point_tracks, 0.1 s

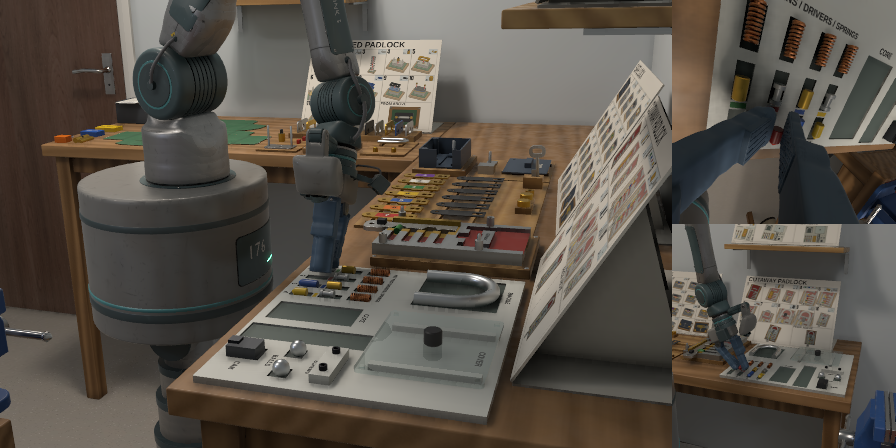R -20 60 1165, -12 98 -12, -30 -15 -94, 10. Base. Camera 423, -3 -96 -29
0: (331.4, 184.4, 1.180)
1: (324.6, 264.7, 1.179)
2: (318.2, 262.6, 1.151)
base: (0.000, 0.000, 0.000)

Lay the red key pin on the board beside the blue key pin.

0: (330.5, 183.5, 1.181)
1: (323.8, 263.7, 1.179)
2: (317.8, 261.6, 1.152)
